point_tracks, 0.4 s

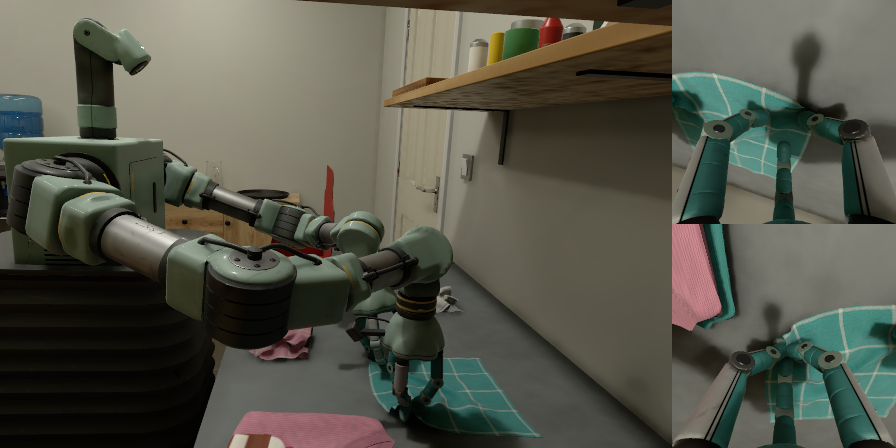R 113 280 717, -5 98 20, 50 -15 85, 1, tips 0 -5 147, 8 7 147, -8 6 146. L 95 255 880, 20 98 2, -68 13 72, 40, tips 0 27 146, 24 -14 147, -24 -14 146. Base. Camera 443, 4 -98 -20
0: (412.8, 329.9, 0.693)
1: (404.2, 404.4, 0.708)
2: (409.1, 397.9, 0.726)
3: (0.000, -0.005, 0.147)
4: (0.008, 0.007, 0.147)
5: (-0.008, 0.006, 0.146)
10: (372.0, 294.3, 0.878)
11: (373.0, 353.9, 0.901)
12: (396.6, 356.4, 0.858)
13: (0.000, 0.027, 0.146)
14: (0.024, -0.014, 0.147)
15: (-0.024, -0.014, 0.146)
base: (0.000, 0.000, 0.000)

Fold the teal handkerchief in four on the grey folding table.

0: (394.1, 320.9, 0.716)
1: (384.8, 394.6, 0.727)
2: (392.7, 386.0, 0.753)
3: (0.000, 0.012, 0.136)
4: (-0.013, -0.008, 0.131)
5: (0.011, -0.006, 0.133)
10: (362.7, 290.8, 0.894)
11: (359.2, 347.8, 0.925)
12: (383.0, 352.6, 0.880)
13: (0.000, 0.031, 0.147)
